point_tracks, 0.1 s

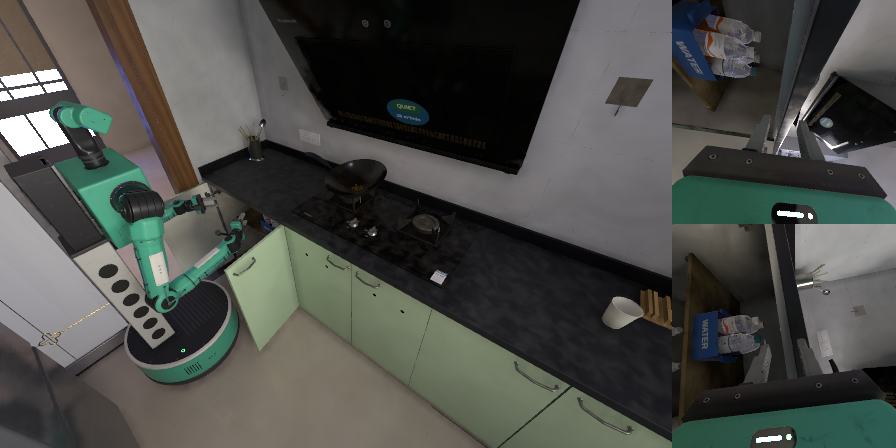R -512 -31 1556, 4 -64 77, -3 -77 -63, 40. L -727 -133 1689, 97 -17 15, -3 -78 -63, 40. Base. Camera 1687, -3 -78 -63
0: (236.1, 231.6, 1.463)
1: (244.1, 221.6, 1.575)
2: (241.5, 213.1, 1.537)
10: (193.6, 204.0, 1.670)
11: (213.0, 196.8, 1.670)
12: (216.0, 205.0, 1.707)
base: (0.000, 0.000, 0.000)

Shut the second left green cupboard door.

0: (235.1, 228.5, 1.449)
1: (243.2, 218.5, 1.561)
2: (240.6, 209.9, 1.523)
10: (192.3, 201.1, 1.657)
11: (211.9, 193.8, 1.656)
12: (214.9, 202.1, 1.694)
